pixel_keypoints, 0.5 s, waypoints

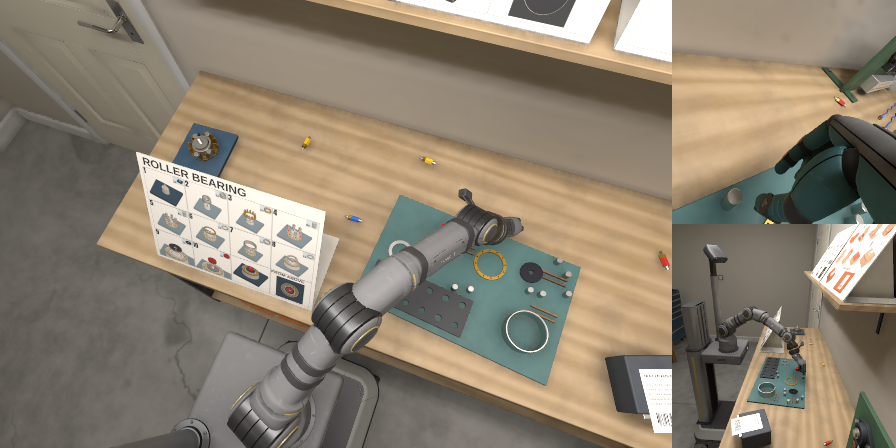R 371 16 962, 4 20 98, 100 -9 -2, 14, tips 13 21 105, 12 58 106, 5 36 62. Base. Camera 1871, -5 -36 -93

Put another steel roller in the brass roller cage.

R665492548639509543657507543t500500500i500500500m500500500 B500500500
